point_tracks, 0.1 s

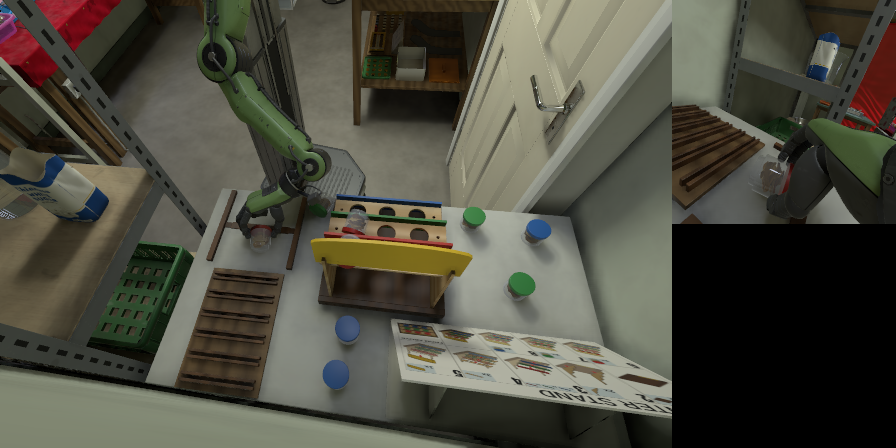R -186 21 804, -20 77 61, -97 -7 -24, 45, tips 15 16 124, 23 76 125, 7 76 125, -10 41 58. Base. Camera 741, -6 -52 -85
0: (263.1, 191.2, 0.731)
1: (273.1, 232.3, 0.812)
2: (246.1, 230.7, 0.796)
3: (0.015, 0.016, 0.124)
4: (0.023, 0.076, 0.125)
5: (0.007, 0.076, 0.125)
6: (-0.010, 0.041, 0.058)
base: (0.000, 0.000, 0.000)

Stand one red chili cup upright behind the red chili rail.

0: (263.0, 191.2, 0.730)
1: (270.1, 232.1, 0.809)
2: (249.1, 230.9, 0.797)
3: (0.016, 0.028, 0.122)
4: (0.023, 0.069, 0.124)
5: (0.007, 0.070, 0.124)
6: (-0.010, 0.042, 0.056)
